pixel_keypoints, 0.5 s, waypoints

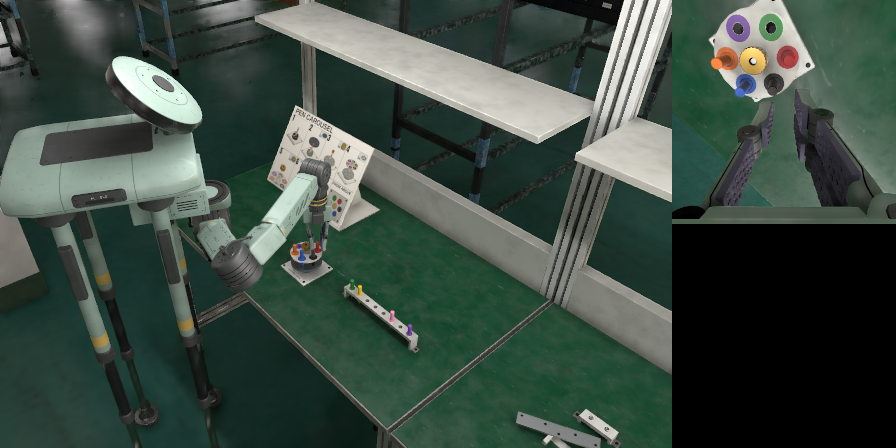R -55 55 1721, 0 80 60, 99 -9 12, 20. Base. Camera 2013, 0 -80 -60

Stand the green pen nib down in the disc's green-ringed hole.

R516521463509573461521566468 B500500500
